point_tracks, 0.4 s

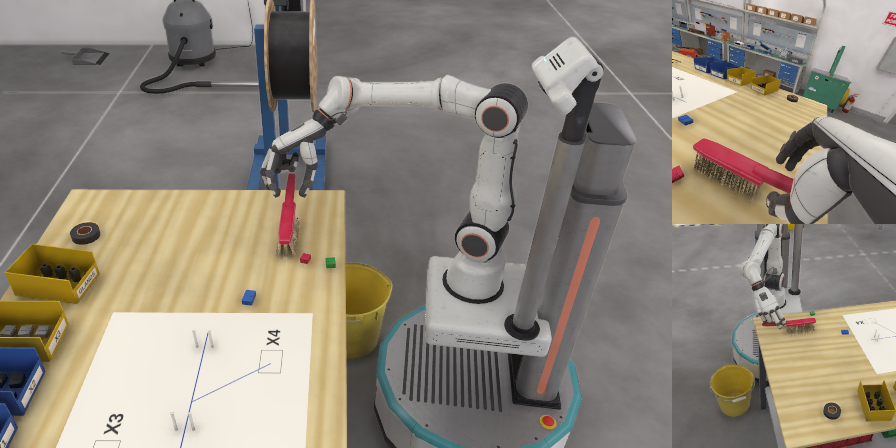R -122 -92 1609, -6 96 27, -100 -4 -8, 48, tips 22 33 176, 33 103 178, 9 102 178, -14 57 93, -31 56 84. Camera 1774, 0 -80 -60
0: (291.0, 143.9, 1.577)
1: (301.9, 189.1, 1.612)
2: (276.6, 188.1, 1.606)
3: (0.022, 0.033, 0.176)
4: (0.033, 0.103, 0.178)
5: (0.009, 0.102, 0.178)
6: (-0.014, 0.057, 0.093)
7: (-0.031, 0.056, 0.084)

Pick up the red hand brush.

0: (291.1, 148.4, 1.582)
1: (302.5, 193.4, 1.618)
2: (276.1, 192.3, 1.612)
3: (0.022, 0.031, 0.177)
5: (0.009, 0.103, 0.178)
7: (-0.030, 0.056, 0.084)
